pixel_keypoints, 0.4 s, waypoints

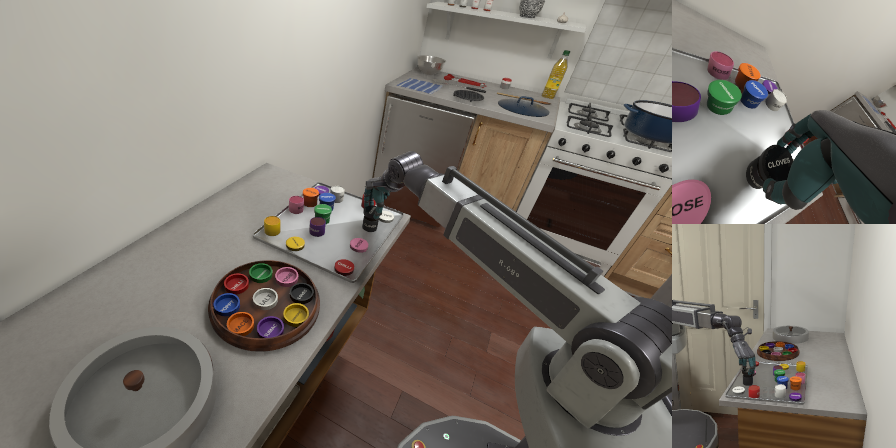R 112 -47 1129, -8 80 60, -29 -59 75, 47, tips 16 14 122, 24 76 123, 6 76 123, -8 28 65, -17 31 56. Camera 1565, 9 -80 -60

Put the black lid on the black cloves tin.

R540432510537490514531476504t501525494i498484498m501488497r500500499l500500501
